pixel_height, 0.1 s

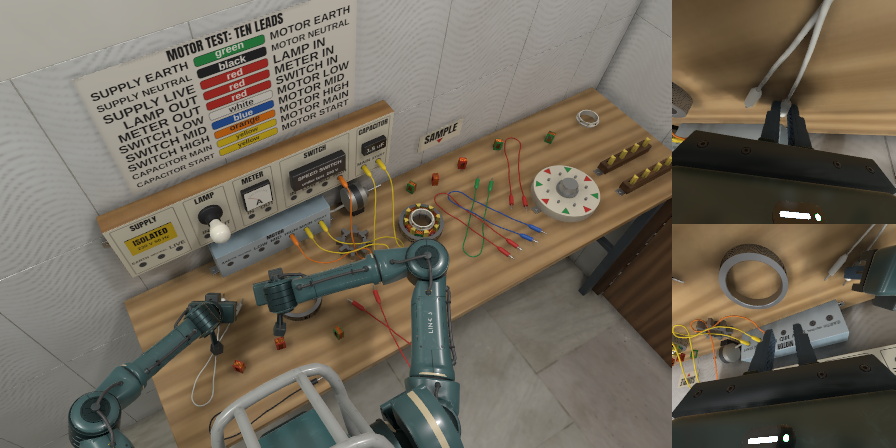R -149 1139 599, -14 82 56, -97 1 -26, 26. L -312 1273 608, 0 81 58, -100 -1 2, 12. Base. Camera 1288, -1 83 56, 100 1 0

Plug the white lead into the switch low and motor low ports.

R277283149 L220302026500500500489 B500500500
